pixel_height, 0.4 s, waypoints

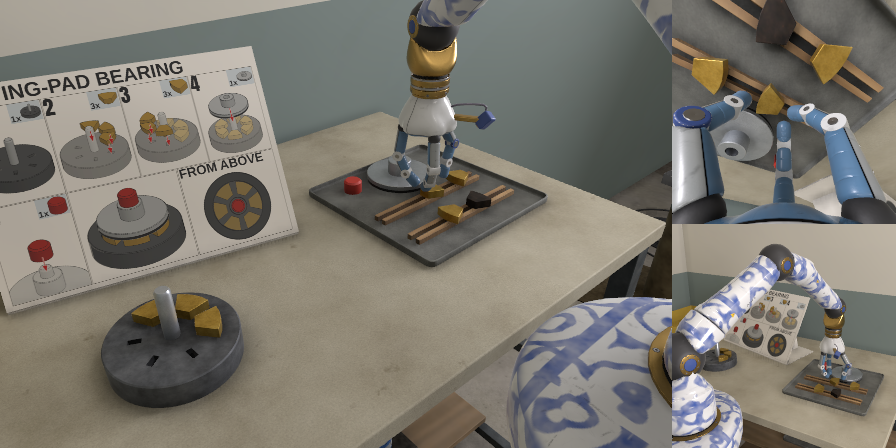R 136 430 830, 0 100 -1, -77 -1 -63, 35, tips 0 -49 146, 11 7 146, -12 7 147. Base. Camera 479, -1 53 85, 100 3 0

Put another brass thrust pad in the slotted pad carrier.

R422188030500500500499t500499500i500500500m500499500
